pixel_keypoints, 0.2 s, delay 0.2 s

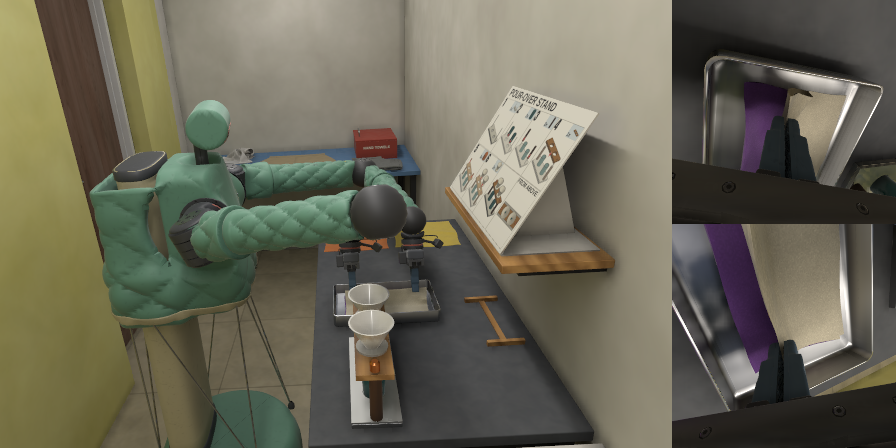R 52 207 1496, 6 100 1, -1 1 -100, 3. L 244 197 1495, 5 100 2, 0 2 -100, 2. Base. Camera 1626, -6 -93 -38

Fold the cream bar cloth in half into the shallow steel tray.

R514545516516600519516602513 L575540518577596520576596513 B500500500
